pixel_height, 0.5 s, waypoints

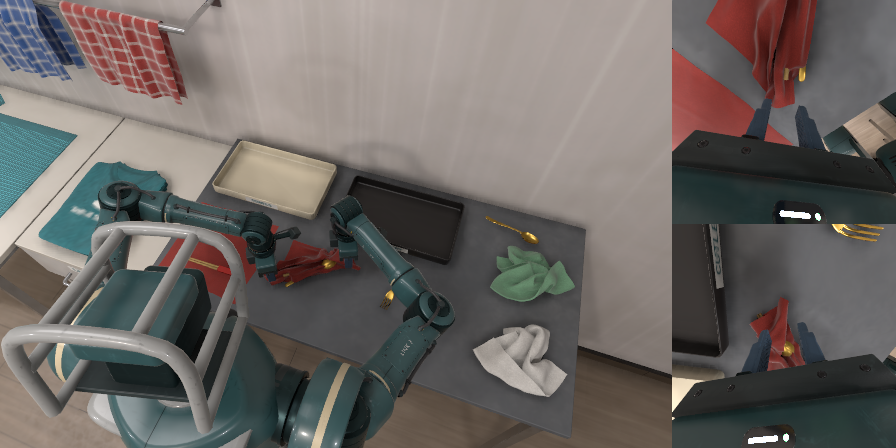R 4 1054 598, 1 100 0, 5 0 -100, 38. L -204 1058 560, 0 100 0, 20 0 -98, 35. Base. Camera 1122, -2 83 56, 100 3 0

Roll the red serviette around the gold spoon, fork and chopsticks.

R355262045501525500494 L263268044500525500501 B499500500
